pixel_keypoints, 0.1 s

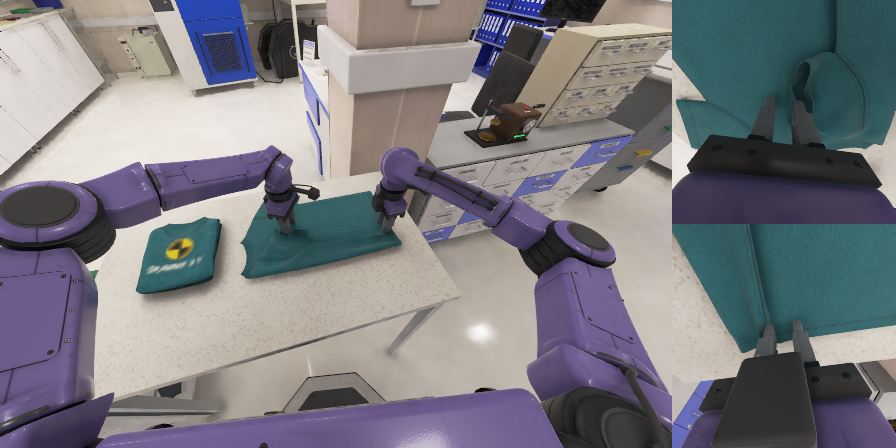R 145 0 674, 0 65 76, -27 -73 62, 26. L -142 4 671, 0 64 77, -25 74 -62, 26. Base. Head -5 50. Camera 539, 0 -64 -77

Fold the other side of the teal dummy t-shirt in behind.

R552450512548503511542486511 L447451513451504512457488511 B500500500 E499500
